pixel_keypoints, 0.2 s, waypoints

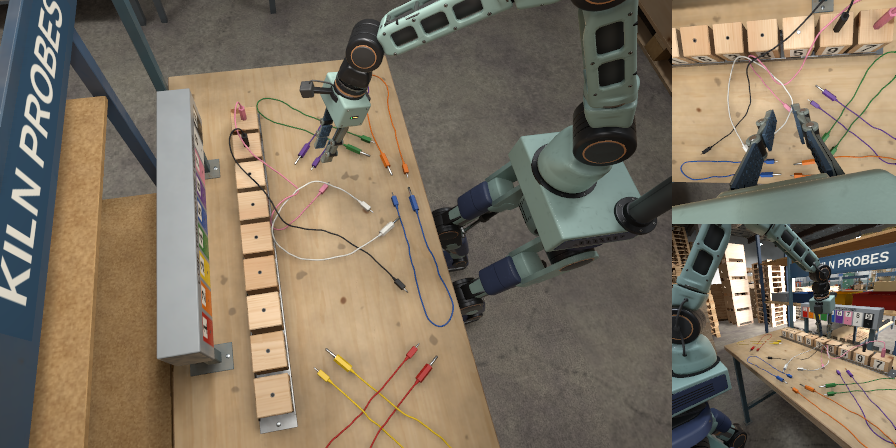R -26 -174 972, -28 49 83, -38 -85 37, 30. Base. Camera 1008, 4 -41 -91

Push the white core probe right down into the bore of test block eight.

R505371488509430501498405500 B500500500
